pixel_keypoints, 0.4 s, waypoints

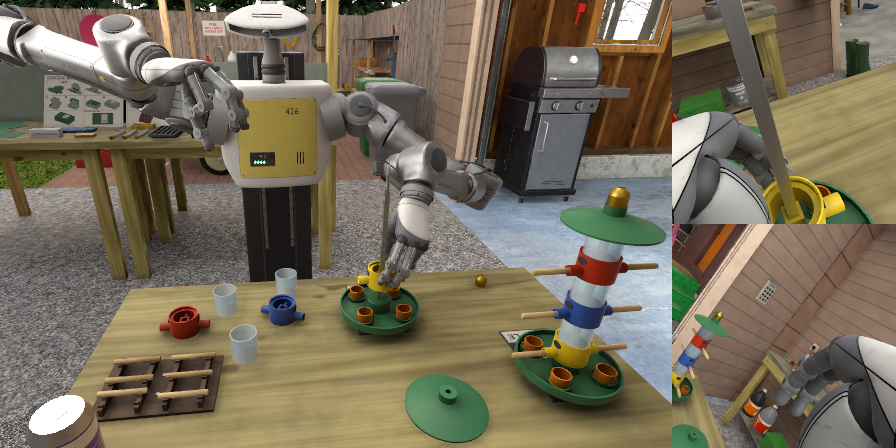R -177 -144 631, 41 91 10, 73 -26 -63, 60, tips 12 13 134, 26 89 136, 7 89 135, -11 43 72. L 93 91 782, -40 85 34, -11 -41 91, 45, tips 13 -19 134, 26 -81 136, 7 -80 135, -11 -47 60. Base. Camera 513, 1 -91 -41

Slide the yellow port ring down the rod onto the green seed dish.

R353253500372377502401344498t500501500i500500500m500501500r500500500 L573517521543583511549604529t502474494i498513497m500513496r500501500 B500500499
